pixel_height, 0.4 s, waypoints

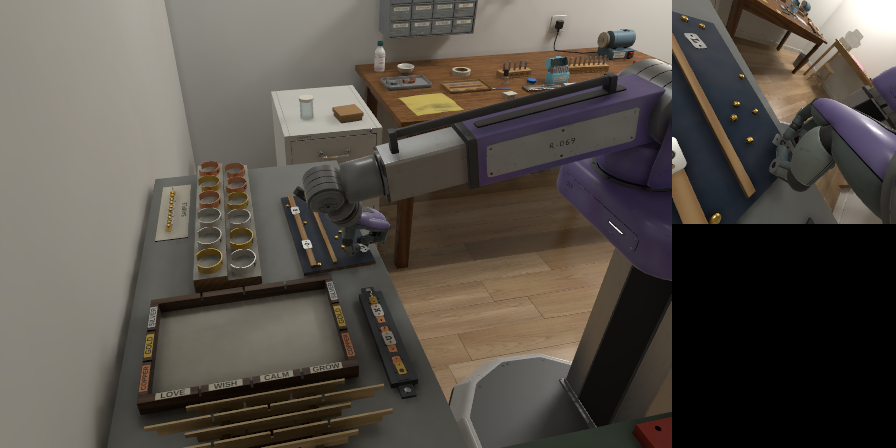R 49 635 836, 1 100 1, 74 -1 67, 0, tips 18 34 104, 19 61 104, 7 32 76, -8 29 69, -17 30 59. Base. Camera 652, -1 56 83, 100 1 0

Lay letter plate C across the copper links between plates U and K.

R362249018500500500501t500503497i501494497m500500493r500500494l500501498 B500500500
